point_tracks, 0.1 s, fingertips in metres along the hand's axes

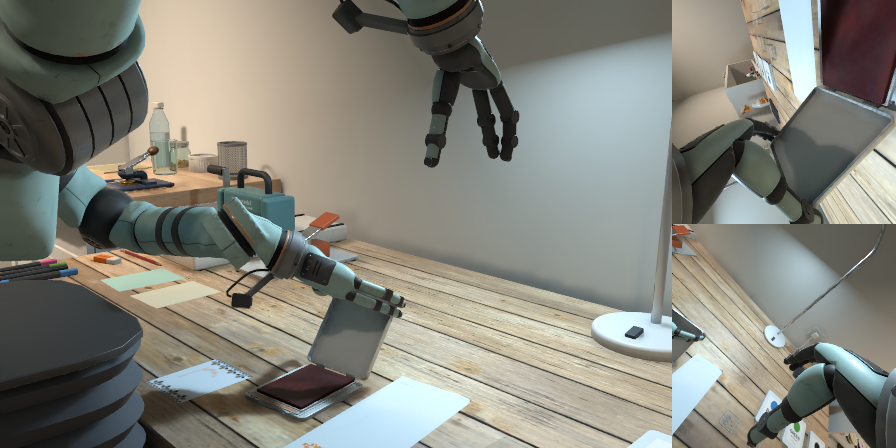R 125 -68 667, 0 98 21, 76 -14 64, 81, tips 13 -10 103, 18 89 104, 3 90 105. L 40 105 953, 56 39 73, -75 -14 65, 81, tips 13 16 100, 18 -96 101, 3 -95 102. Camera 398, 0 -98 -21
0: (471.5, 21.4, 0.641)
1: (430.7, 155.7, 0.635)
2: (497.6, 148.0, 0.699)
3 thumb: (0.013, -0.010, 0.103)
4 index: (0.018, 0.089, 0.104)
5 middle: (0.003, 0.090, 0.105)
10: (312.9, 269.9, 0.865)
11: (336.4, 292.5, 0.985)
12: (393.6, 307.8, 0.920)
13 thumb: (0.013, 0.016, 0.100)
14 index: (0.018, -0.096, 0.101)
15 middle: (0.003, -0.095, 0.102)

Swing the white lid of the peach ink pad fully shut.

0: (471.5, 21.6, 0.641)
1: (431.0, 155.9, 0.635)
2: (497.9, 148.1, 0.699)
10: (301.1, 279.8, 0.850)
11: (330.6, 288.3, 0.973)
12: (388.2, 303.8, 0.908)
13 thumb: (0.013, 0.011, 0.102)
14 index: (0.018, -0.091, 0.103)
15 middle: (0.003, -0.094, 0.102)
